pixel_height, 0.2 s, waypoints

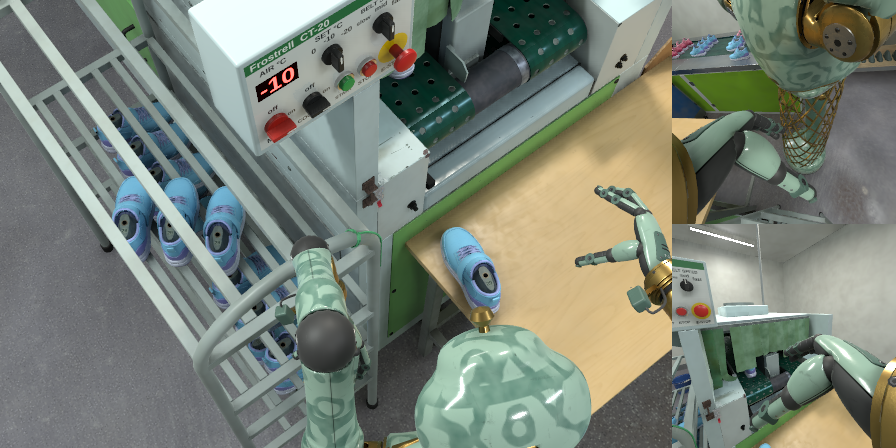R 304 1033 505, -69 58 44, 34 -28 90, 81, tips 13 -10 103, 18 89 104, 3 90 105. L -61 1255 386, -40 84 -36, -89 -27 36, 80, tips 13 7 104, 18 -86 105, 3 -86 105. Camera 1623, -3 89 45, 100 4 0

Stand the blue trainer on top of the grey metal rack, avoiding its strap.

R592226590500500500500 L329367314529514503499t500500500i500500500
